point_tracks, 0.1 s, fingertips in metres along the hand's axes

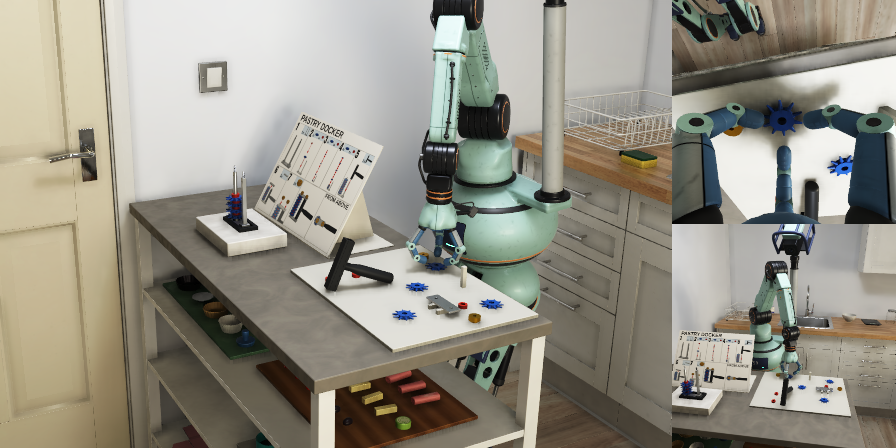R 234 88 2248, -1 94 34, -20 33 -92, 47, tips 0 -32 132, 27 16 132, -27 16 132. Base. Camera 1717, 1 -94 -33
0: (437.3, 212.0, 2.208)
1: (436.4, 255.4, 2.279)
2: (433.3, 265.7, 2.217)
3 thumb: (0.000, -0.032, 0.132)
4 index: (0.027, 0.016, 0.132)
5 middle: (-0.027, 0.016, 0.132)
base: (0.000, 0.000, 0.000)

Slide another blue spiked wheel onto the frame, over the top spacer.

0: (437.5, 217.8, 2.213)
1: (436.5, 260.8, 2.284)
2: (433.6, 271.4, 2.222)
3 thumb: (0.000, -0.032, 0.133)
4 index: (0.028, 0.016, 0.132)
5 middle: (-0.028, 0.016, 0.132)
